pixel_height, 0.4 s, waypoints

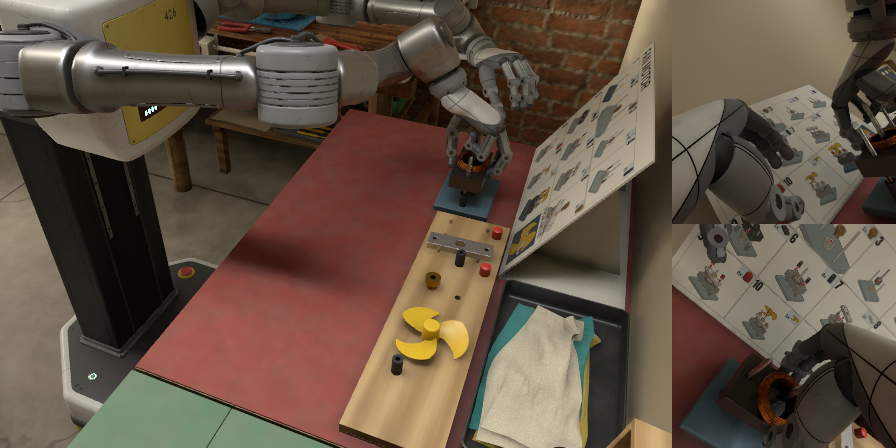R 253 598 916, -4 100 -9, 92 1 -40, 51, tips 13 17 134, 26 84 135, 7 84 135, -11 47 60. L 343 558 1054, 19 69 -70, -33 72 61, 39, tips 14 -23 134, 25 -79 136, 7 -79 135, -11 -80 132. Base. Camera 677, 0 63 78, 100 -1 0

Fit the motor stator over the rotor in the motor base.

R471167070500500500486t506549482i497474494m499474492r500500500 L508107119t500500500m500500500 B500500500
